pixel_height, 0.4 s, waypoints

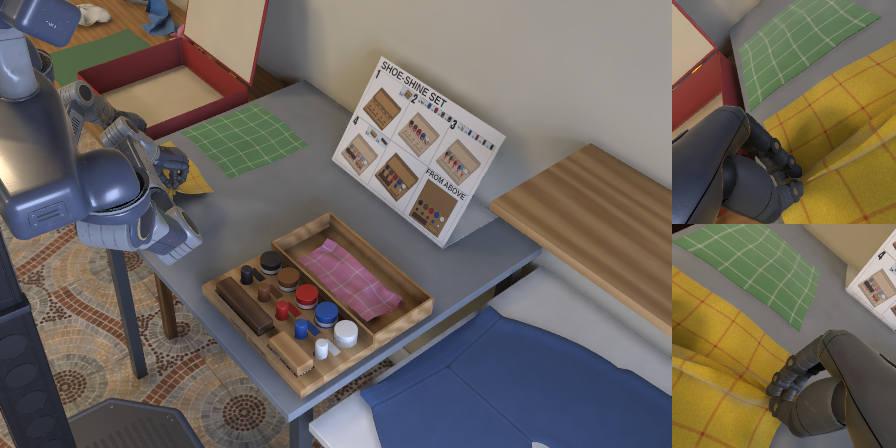R -354 1239 1488, -2 100 5, 78 -2 62, 0, tips 16 40 123, 24 50 125, 7 51 125, -10 43 56, -22 42 51. L -469 1264 1638, 6 100 -2, -78 4 -63, 0, tips 16 -31 124, 23 -45 124, 6 -43 123, -10 -43 56, -22 -42 51. Base. Camera 1290, 3 67 74, 100 -4 0

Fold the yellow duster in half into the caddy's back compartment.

R170175072499499499500t501514494i497492497m499493496r500500500l501499501 L135143052499501500500t501479493i497508496m499507497r499500500l500500500 B500500500
